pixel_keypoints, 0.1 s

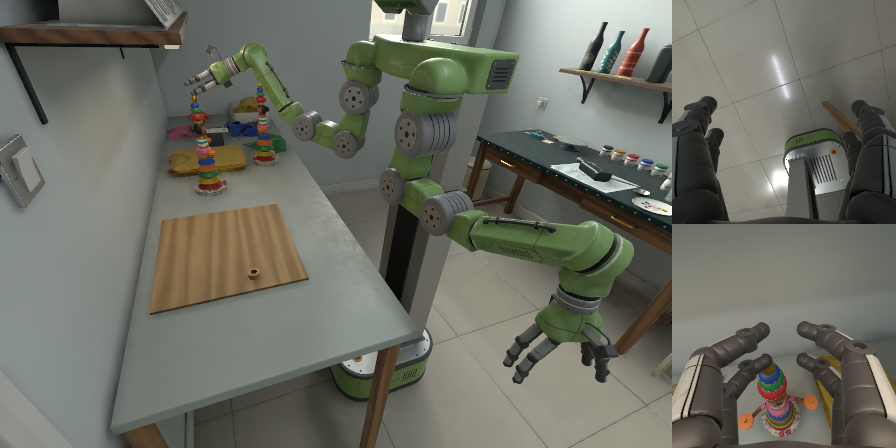R -524 -503 1163, -91 41 7, -18 -55 82, 26, tips 18 -21 147, 18 21 147, -18 21 147, -18 -21 146. L 410 272 598, 4 91 41, -100 3 3, 126, tips 18 74 147, 18 -74 147, -18 -74 147, -18 74 147. Base. Camera 664, 4 -83 -56

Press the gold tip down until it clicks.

R385273500355297501357293500t500500500i500500500m500500501r500498501 L731638500676714500755712500 B500500500
